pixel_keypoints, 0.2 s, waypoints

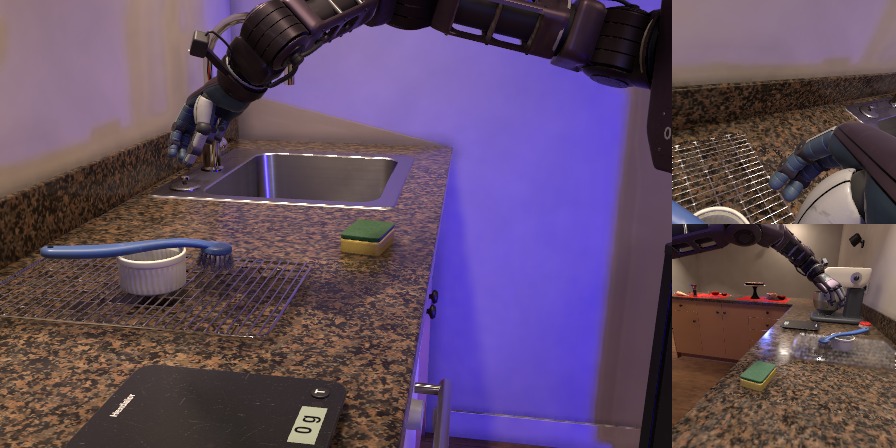R -195 -89 957, -39 92 8, -46 -27 84, 32, tips 13 17 104, 20 61 105, 6 62 106, -8 34 56, -18 33 50. Camera 376, 1 -96 -28

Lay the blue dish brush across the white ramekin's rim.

R384263499355398497343387501t500499500i500501500m500500500r500500500l501500500
